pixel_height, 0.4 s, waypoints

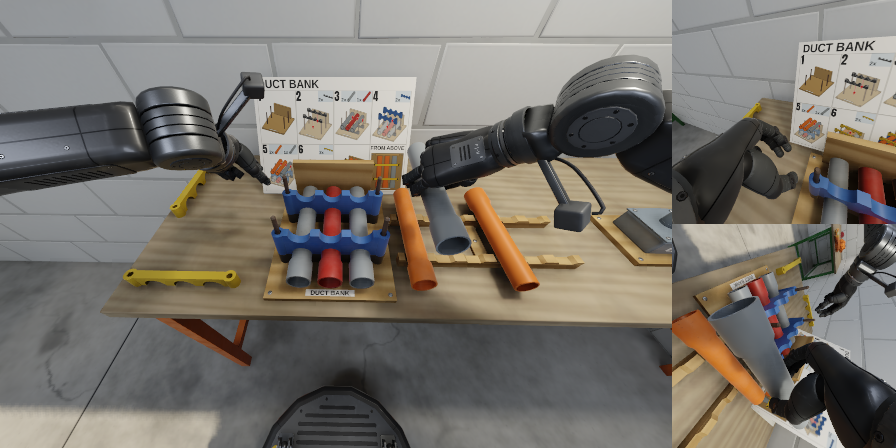R 179 272 329, 12 81 57, -99 13 3, 35, tips 16 22 124, 24 71 126, 6 72 125, -10 41 57, -21 41 52. L -162 287 389, 34 89 30, 64 1 -77, 30, tips 15 -24 124, 24 -69 126, 6 -69 126, -10 -40 66, -21 -39 60. Base. Head 1 39. Camera 450, 0 75 66, 100 0 0

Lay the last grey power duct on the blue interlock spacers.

R380174205500500500485t502531490i498483496m500485495r500502498l500501499 L232169137501464499501t500501501i499499500m500499500r500500500l500500500 B500500500 E499499
